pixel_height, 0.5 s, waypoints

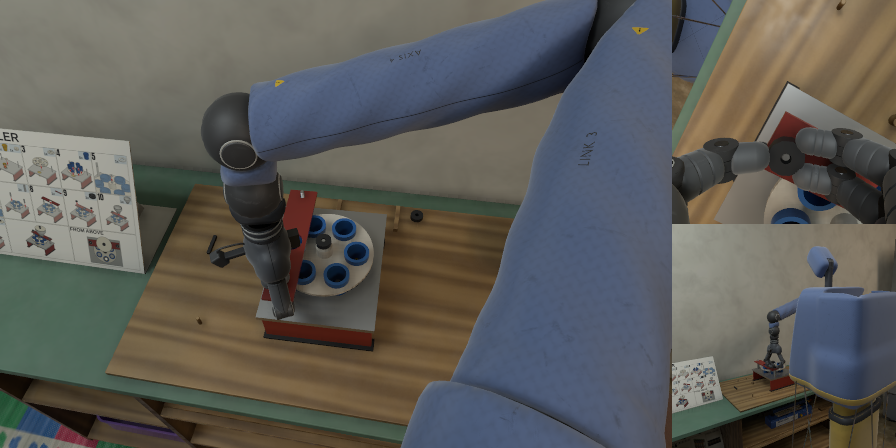R -131 732 419, -1 100 -1, -29 1 96, 18, tips 0 -22 159, 15 18 160, -15 18 159. Camera 907, -3 79 61, 100 4 0

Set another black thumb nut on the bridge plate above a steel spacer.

R278291174500496500502t500498500i500502500m500502500
